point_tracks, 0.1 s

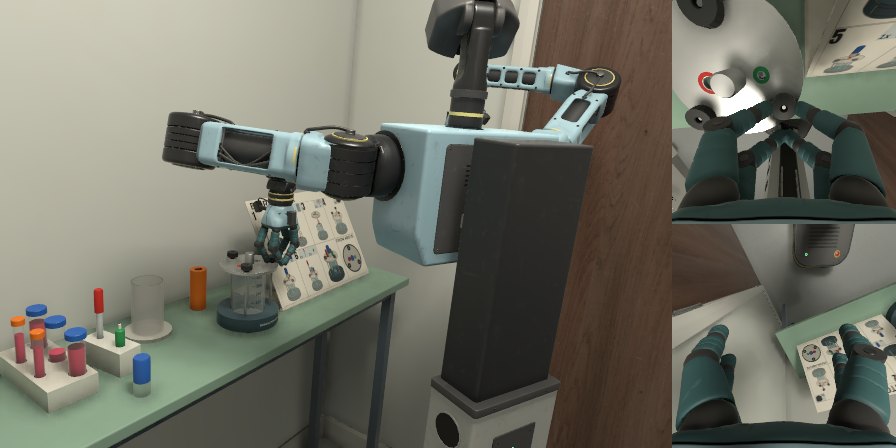R 324 -174 1354, -8 97 24, -86 6 -51, 112, tips 19 -66 131, 19 66 131, -19 66 131, -19 -66 131. L -140 82 1208, -7 97 24, 66 -13 74, 18, tips 19 17 129, 19 -17 130, -19 -3 131, -19 5 130. Base. Camera 546, 8 -97 -24
0: (461.6, 112.8, 1.325)
1: (473.0, 158.4, 1.388)
2: (437.0, 158.1, 1.320)
3: (0.019, -0.066, 0.131)
4: (0.019, 0.066, 0.131)
5: (-0.019, 0.066, 0.131)
6: (-0.019, -0.066, 0.131)
10: (279.2, 208.4, 1.179)
11: (282.6, 255.7, 1.222)
12: (270.9, 258.6, 1.194)
13: (0.019, 0.017, 0.129)
14: (0.019, -0.017, 0.130)
15: (-0.019, -0.003, 0.131)
16: (-0.019, 0.005, 0.130)
base: (0.000, 0.000, 0.000)

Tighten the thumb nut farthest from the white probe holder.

0: (461.6, 112.7, 1.325)
1: (473.0, 158.4, 1.387)
2: (437.0, 158.1, 1.320)
10: (278.7, 208.3, 1.178)
11: (280.0, 256.2, 1.215)
12: (272.6, 257.8, 1.200)
13: (0.018, -0.015, 0.110)
14: (0.021, 0.031, 0.089)
15: (-0.019, 0.041, 0.082)
16: (-0.019, -0.039, 0.083)
